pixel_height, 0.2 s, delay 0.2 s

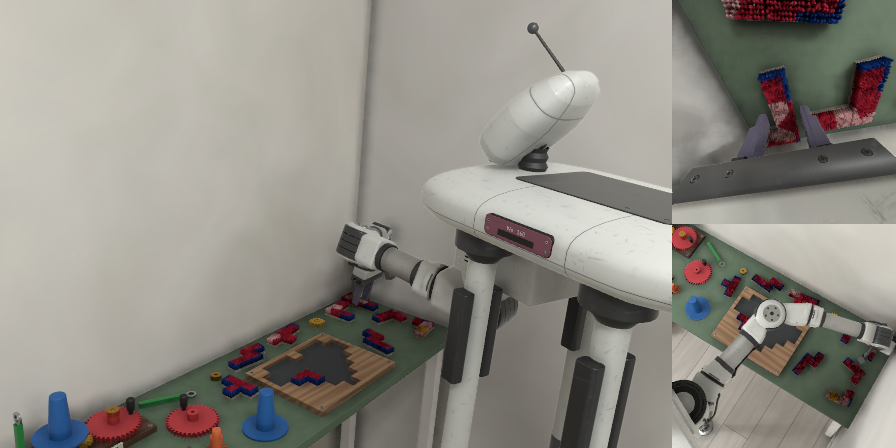R 123 785 1821, -17 98 12, -58 0 -81, 44. Base. Camera 814, 2 29 96, 100 -6 0

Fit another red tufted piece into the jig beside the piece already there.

R360301018500500500500 B500500500
